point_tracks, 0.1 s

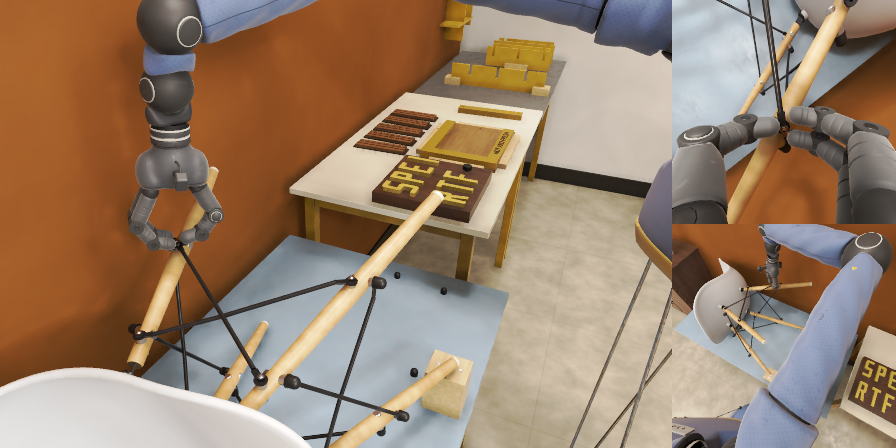R -270 33 901, -7 90 43, -93 10 -36, 9, tips 0 -16 158, 15 14 160, -15 15 161. Base. Camera 889, 0 -86 -51
0: (172.3, 176.5, 0.849)
1: (185.2, 241.6, 0.906)
2: (167.9, 243.5, 0.896)
3: (0.000, -0.016, 0.158)
4: (0.015, 0.014, 0.160)
5: (-0.015, 0.015, 0.161)
base: (0.000, 0.000, 0.000)

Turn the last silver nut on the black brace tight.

0: (171.4, 174.8, 0.853)
1: (185.7, 239.0, 0.912)
2: (170.8, 243.9, 0.894)
3: (0.000, -0.017, 0.158)
4: (0.015, 0.014, 0.159)
5: (-0.015, 0.016, 0.161)
